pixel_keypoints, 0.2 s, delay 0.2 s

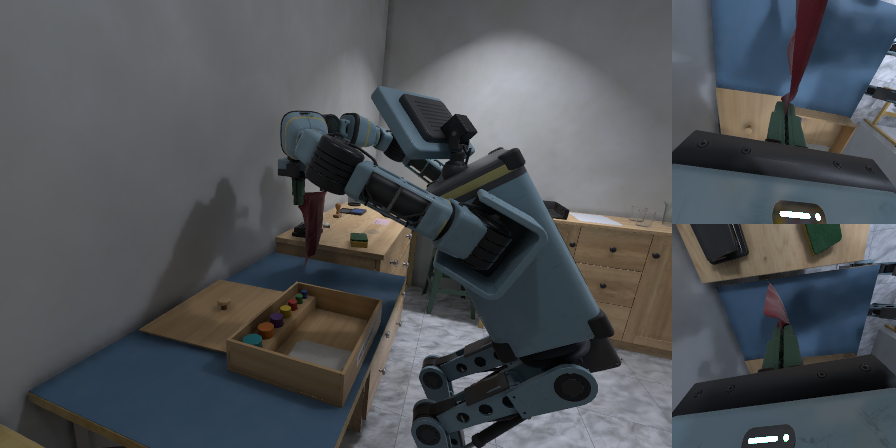R -42 -127 1159, -5 96 26, 97 11 -22, 3. L -111 -68 987, -4 95 31, 93 15 -34, 2. Base. Camera 462, 5 -97 -25

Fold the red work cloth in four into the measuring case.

R488394503482445505490447502 L462395505463458501460456498 B500500500
